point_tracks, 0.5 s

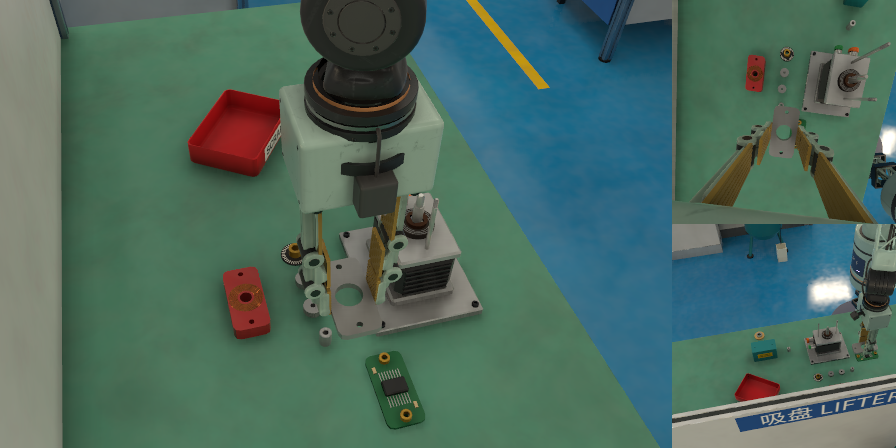R 14 65 714, -2 68 74, 96 -18 20, 47. Base. Camera 732, 3 -68 -73
0: (353.0, 205.8, 0.626)
1: (318.1, 290.2, 0.708)
2: (378.2, 277.6, 0.721)
base: (0.000, 0.000, 0.000)

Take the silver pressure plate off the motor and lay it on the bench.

0: (320.9, 310.8, 0.667)
1: (293.9, 378.9, 0.748)
2: (343.2, 367.7, 0.760)
